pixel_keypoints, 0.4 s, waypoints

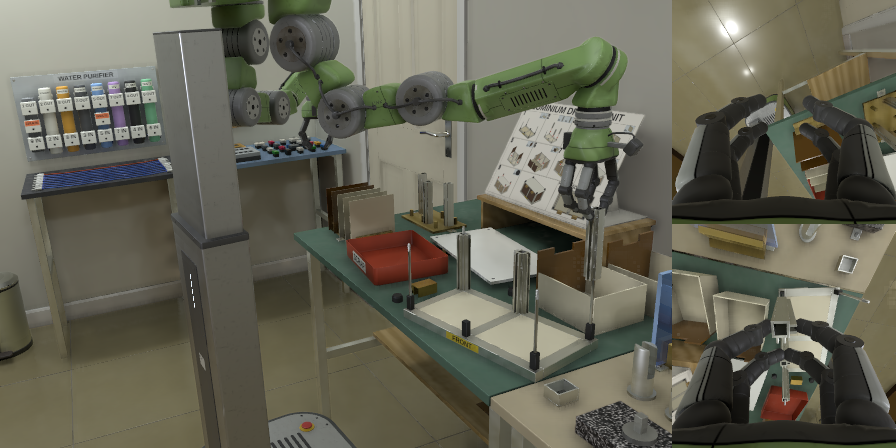R 454 -27 1130, 6 95 30, -81 22 -54, 21, tips 18 -18 146, 18 19 146, -18 6 142, -18 -6 142. L -60 -264 2091, 6 95 30, 100 -4 -9, 40, tips 18 28 147, 18 -28 147, -18 -28 147, -18 27 146. Base. Camera 621, -6 -95 -30

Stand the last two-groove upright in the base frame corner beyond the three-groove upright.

R750440519750532516741537523t500513495i500482493m500495498r500505498 L479327500488380500474381500t500500500i500500500m500500500r500500500 B500500500
